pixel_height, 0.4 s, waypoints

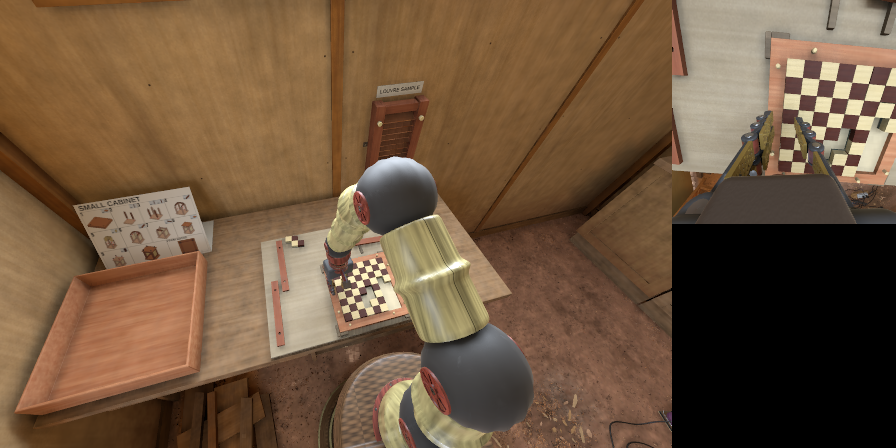R 8 891 427, 0 100 0, 93 0 38, 34. Base. Camera 969, 0 77 63, 100 0 0

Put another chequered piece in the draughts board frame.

R321266079500452500532 B500500500
